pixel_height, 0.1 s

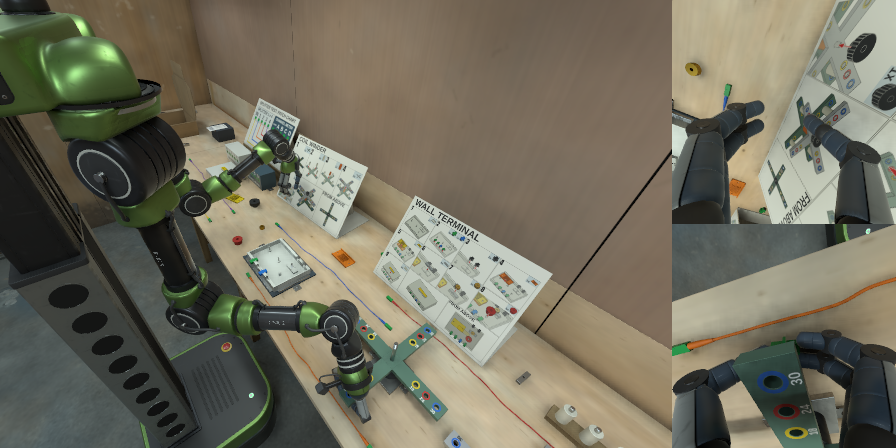R 55 779 316, 0 100 -2, -45 2 90, 21, tips 0 -19 129, 12 21 131, -12 17 130. L -171 664 1092, -2 100 -2, 53 3 85, 43, tips 0 30 146, 12 -30 147, -12 -30 147. Base. Camera 780, 2 61 79, 100 -2 0

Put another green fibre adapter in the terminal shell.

R347399012500500500497t500501500i500497499m500499500 L290188116500500500501t500501501i500500500m500500500 B500500500
